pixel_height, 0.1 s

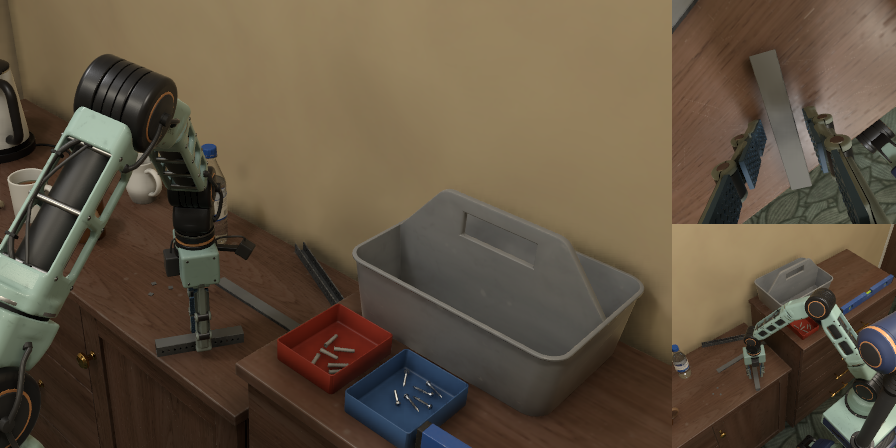R -202 888 1147, 0 100 0, 31 0 -95, 43. Camera 922, 2 50 86, 100 -4 0

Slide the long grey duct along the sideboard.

R199329036500500500500
